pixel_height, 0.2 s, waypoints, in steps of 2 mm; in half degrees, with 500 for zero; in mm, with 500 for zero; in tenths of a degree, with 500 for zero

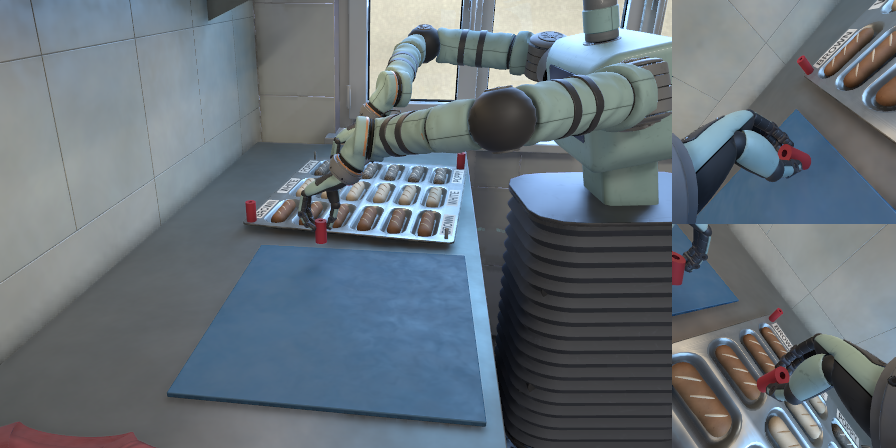R 25 390 1262, 0 100 0, -100 0 4, 18, tips 13 23 105, 17 55 105, 3 52 105. L -35 434 1040, 0 100 1, 99 0 -17, 16, tips 13 -23 105, 17 -53 105, 3 -51 106. Base. Camera 1270, 0 39 92, 100 1 0

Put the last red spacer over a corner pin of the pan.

R348167440500500500485t500503499i500499499m500498499 L319209433500500500485t500494499i500504499m500503499 B500500500
